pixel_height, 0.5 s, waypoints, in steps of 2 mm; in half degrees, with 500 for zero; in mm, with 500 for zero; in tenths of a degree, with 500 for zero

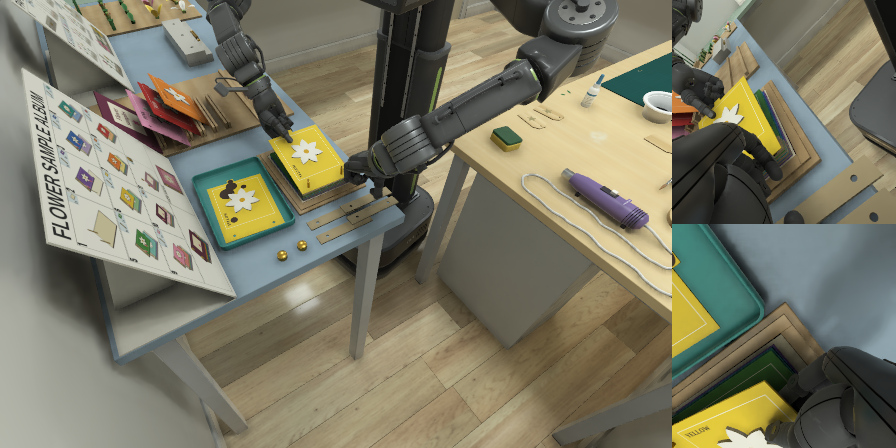R -103 509 664, 67 30 -68, -8 94 32, 0, tips 11 34 105, 20 45 106, 4 47 105, -9 36 47, -18 35 42. L 64 530 536, -4 100 -3, 57 0 -82, 17, tips 14 -19 91, 14 -60 92, 5 -37 62, -9 -33 56, -18 -33 50. Base. Camera 1368, 1 77 64, 100 -1 0

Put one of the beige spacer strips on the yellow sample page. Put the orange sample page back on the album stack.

R285136429508521518518t501491500i500510500m500510500r500500504l500498504 L365188418500502500501t499500500i500499500m500500500r500500500l500500500 B500500500
